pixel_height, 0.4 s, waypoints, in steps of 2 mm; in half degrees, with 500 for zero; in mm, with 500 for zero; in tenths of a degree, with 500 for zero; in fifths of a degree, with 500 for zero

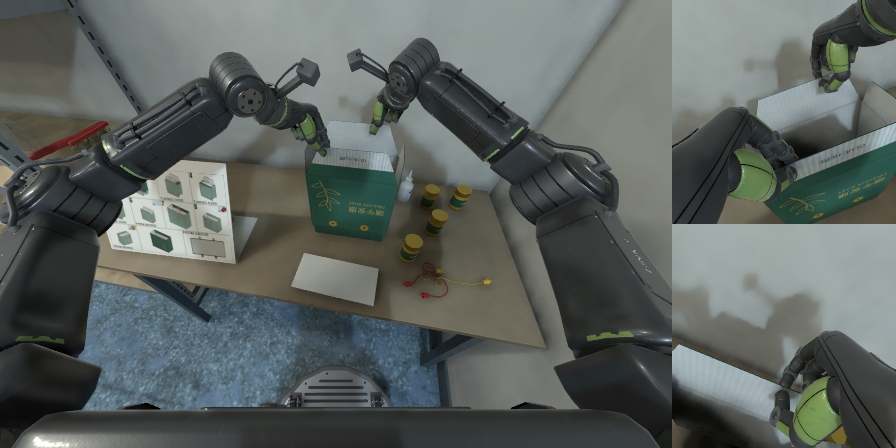R 98 299 576, -23 96 14, 24 -8 97, 0, tips 18 36 108, 20 49 107, 6 45 62, -10 43 56, -22 42 51. L -30 287 466, 41 91 -1, -18 7 -98, 0, tips 15 -41 123, 23 -51 126, 5 -51 125, -10 -43 56, -22 -42 51. Base. Head 0 50. Camera 1394, 0 77 64, 100 0 0

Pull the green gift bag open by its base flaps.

R371130546500500500500t500497500i500503501m500500500r500499500l501500500 L322150551500500500500t500504500i500496500m500497500r500500500l500500500 B500500500 E500500
